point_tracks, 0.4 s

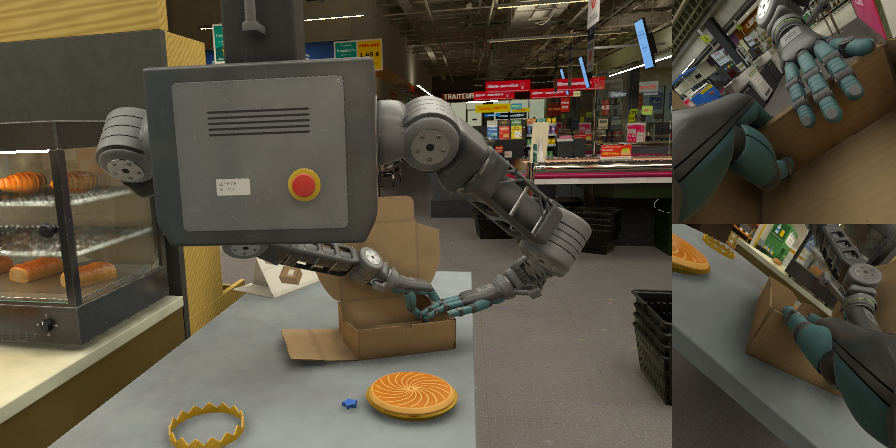R 313 268 1363, -30 94 15, -95 -30 -6, 28, tips 57 105 71, 26 143 97, 4 154 102, -17 143 99. L 239 245 1447, 35 91 22, -92 38 -11, 4, tips 15 -43 121, 20 -61 124, 3 -61 124, -12 -63 120. Base. Camera 1344, -4 -98 -17
0: (479.6, 287.1, 1.345)
1: (472.2, 335.3, 1.364)
2: (453.7, 329.7, 1.362)
3: (0.057, 0.105, 0.071)
4: (0.026, 0.143, 0.097)
5: (0.004, 0.154, 0.102)
6: (-0.017, 0.143, 0.099)
10: (412.2, 276.4, 1.421)
11: (423.0, 319.2, 1.446)
12: (431.3, 315.6, 1.449)
13: (0.015, -0.043, 0.121)
14: (0.020, -0.061, 0.124)
15: (0.003, -0.061, 0.124)
16: (-0.012, -0.063, 0.120)
base: (0.000, 0.000, 0.000)

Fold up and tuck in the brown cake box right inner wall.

0: (478.4, 295.1, 1.341)
1: (475.0, 343.7, 1.362)
2: (453.3, 338.3, 1.360)
3: (0.052, 0.099, 0.084)
4: (0.026, 0.142, 0.097)
5: (0.004, 0.153, 0.102)
6: (-0.019, 0.137, 0.105)
10: (410.3, 281.9, 1.417)
11: (419.4, 325.6, 1.442)
12: (430.7, 320.6, 1.445)
13: (0.015, -0.035, 0.121)
14: (0.020, -0.067, 0.124)
15: (0.004, -0.067, 0.124)
16: (-0.012, -0.068, 0.121)
